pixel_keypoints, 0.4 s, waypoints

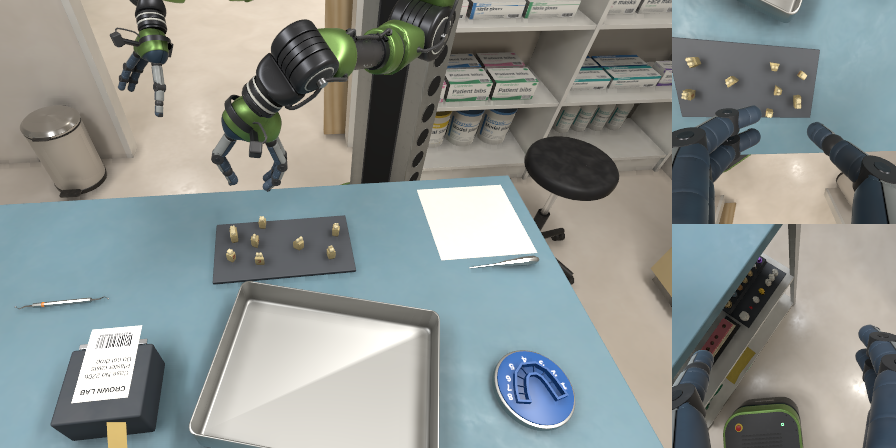R -446 -293 986, -36 84 41, -71 -53 46, 126, tips 0 -75 146, 12 74 147, -12 74 147. L -148 -80 744, -16 70 70, -98 -3 -19, 41, tips 0 30 146, 12 -29 147, -12 -29 147. Base. Camera 703, 3 -66 -75

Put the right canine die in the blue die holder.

R317231500 L399364488389443510426428517t500500500i500500500m500500500 B500500500
